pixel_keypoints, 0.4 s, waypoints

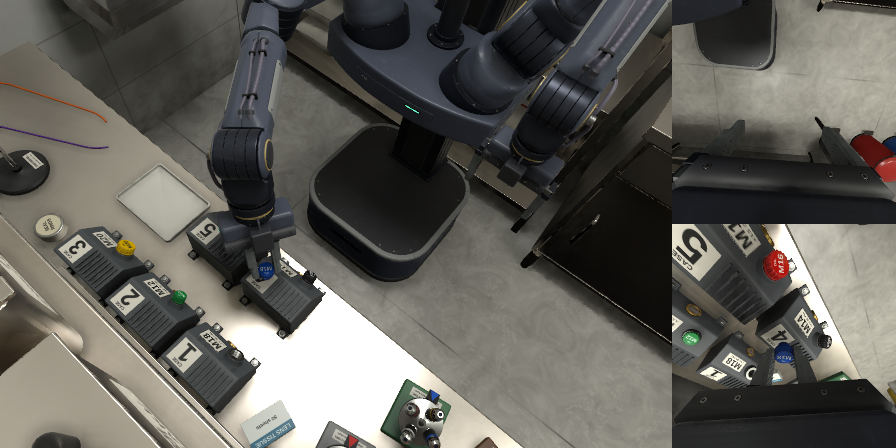R -118 73 783, 4 75 66, 94 -26 23, 27. L 293 -57 837, -8 49 87, 76 59 -26, 110. Camera 840, 8 -49 -87

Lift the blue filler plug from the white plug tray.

R419486519424570520435564512 L690389500692482500631421500
